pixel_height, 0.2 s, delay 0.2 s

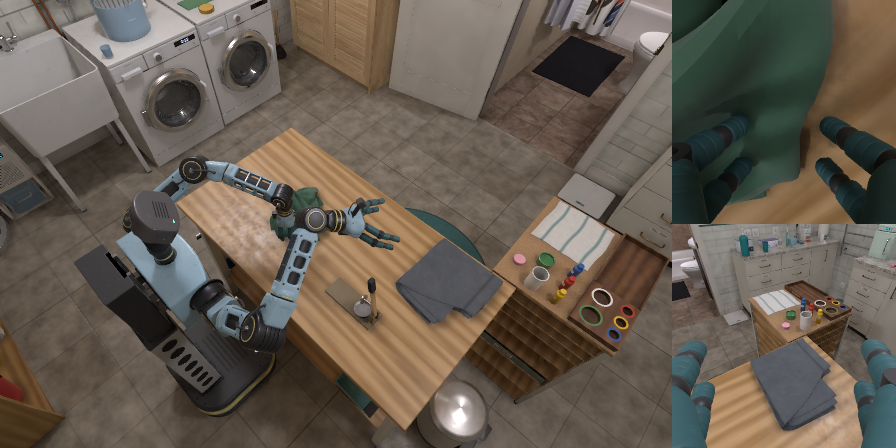R 140 904 628, 90 38 21, 23 -1 -97, 112, tips 19 -66 131, 19 66 131, -19 66 131, -19 -66 131. L -180 1301 865, 0 100 0, -6 0 -100, 52, tips 19 34 131, 19 -34 131, -19 -34 131, -19 34 131. Base. Camera 1334, 0 82 57, 100 -1 0

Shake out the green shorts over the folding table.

R384222430t500500500i500500500m500500500r500500500 L288231025500500500501t500500500i500500500m500500500r500500500 B500500500
